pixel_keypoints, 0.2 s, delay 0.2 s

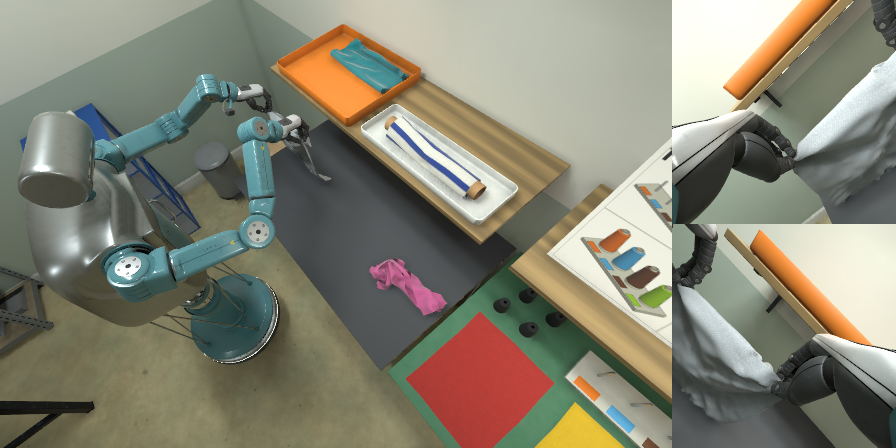R -122 -287 1070, 28 31 91, 60 -79 8, 0, tips 16 41 124, 21 55 126, 5 55 125. L -260 -426 1179, 31 35 88, -74 67 0, 0, tips 15 -44 122, 23 -55 124, 4 -53 123. Base. Camera 1073, -13 -49 -86

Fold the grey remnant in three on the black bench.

R439335436456372443459365442t503526487i499480491m500491495 L401284446420322451424317450t504479489i497515493m501505497 B500500500
